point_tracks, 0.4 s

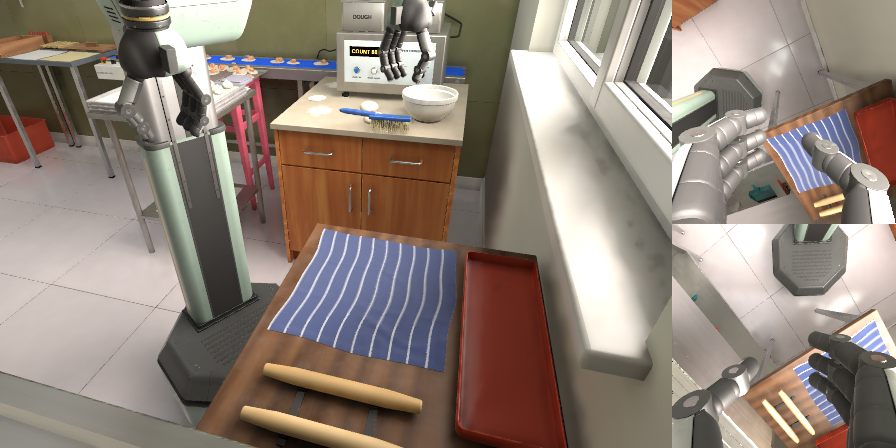R -260 -151 649, -7 77 63, 73 -39 56, 48, tips 0 -34 145, 23 32 146, 0 32 146, -23 32 146. L 151 -325 898, 3 83 55, 69 38 -61, 34, tips 0 27 145, 23 -25 147, 0 -25 147, -23 -25 147. Base. Camera 557, -2 -83 -55
0: (151.3, 45.1, 0.573)
1: (145.7, 131.4, 0.630)
2: (187.6, 119.9, 0.668)
3: (0.000, -0.034, 0.145)
4: (0.023, 0.032, 0.146)
5: (0.000, 0.032, 0.146)
6: (-0.023, 0.032, 0.146)
10: (409.5, 9.5, 0.832)
11: (415.7, 73.8, 0.881)
12: (395.8, 69.8, 0.915)
13: (0.000, 0.027, 0.145)
14: (0.023, -0.025, 0.147)
15: (0.000, -0.025, 0.147)
16: (-0.023, -0.025, 0.147)
base: (0.000, 0.000, 0.000)

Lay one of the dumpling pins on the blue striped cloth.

0: (151.5, 45.1, 0.573)
1: (146.1, 131.4, 0.630)
2: (187.7, 119.9, 0.668)
4: (0.023, 0.032, 0.147)
5: (0.000, 0.032, 0.147)
6: (-0.023, 0.032, 0.147)
10: (409.7, 9.6, 0.832)
11: (415.9, 74.0, 0.881)
12: (395.8, 69.9, 0.915)
14: (0.023, -0.025, 0.146)
15: (0.000, -0.025, 0.146)
16: (-0.023, -0.025, 0.146)
base: (0.059, -0.090, 0.168)
